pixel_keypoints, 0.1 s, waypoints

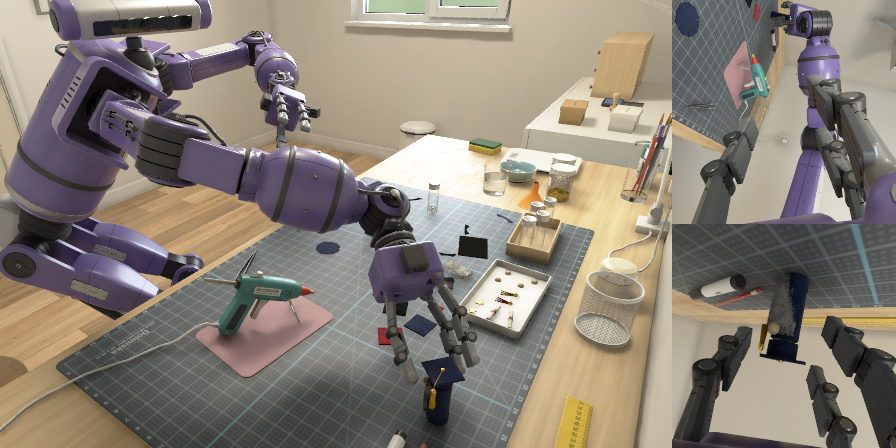R 132 184 614, 23 83 -51, 97 -13 21, 64. L -110 -206 1063, 14 63 -76, 43 -73 -53, 56. Camera 536, -2 -88 -47

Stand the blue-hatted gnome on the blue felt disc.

R572600494571733494632710497 L449330500458344500446385500
